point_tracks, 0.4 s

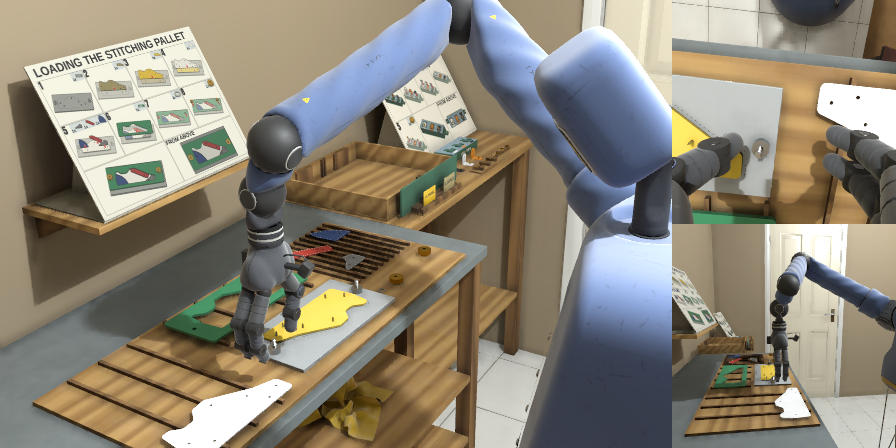R -108 192 1474, 4 92 39, -52 35 -78, 82, tips 0 -53 177, 15 51 178, -15 52 178. Base. Camera 826, -3 -92 -39
0: (267.7, 271.9, 1.428)
1: (289.0, 321.1, 1.514)
2: (255.2, 347.9, 1.435)
3: (0.000, -0.053, 0.177)
4: (0.015, 0.051, 0.178)
5: (-0.015, 0.052, 0.178)
base: (0.000, 0.000, 0.000)

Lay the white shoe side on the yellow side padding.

0: (241.0, 296.1, 1.359)
1: (242.6, 345.4, 1.451)
2: (251.5, 377.2, 1.359)
5: (-0.015, 0.051, 0.178)
